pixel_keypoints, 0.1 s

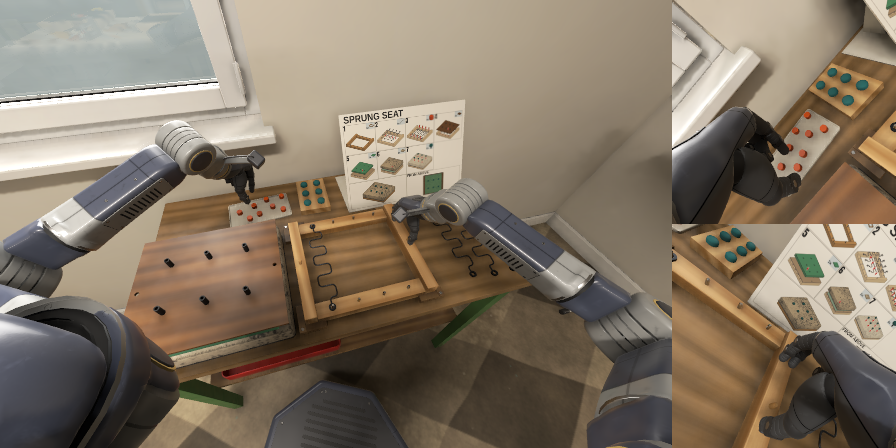R 188 12 679, 0 64 76, -25 -74 63, 72, tips 15 3 125, 24 90 125, 7 90 125, -10 40 66, -21 39 59. L -227 -79 641, 0 64 77, -6 76 -64, 14, tips 15 -26 124, 15 -67 125, 6 -44 75, -10 -40 66, -21 -39 59. Base. Head 11 50. Camera 611, 0 -64 -77

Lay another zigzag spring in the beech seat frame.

R597452514593520509576480515t500499500i500500500m500500500r500500500l500500499 L398395500411462496415445504t500500500i500500500m500500500r500500500l500500500
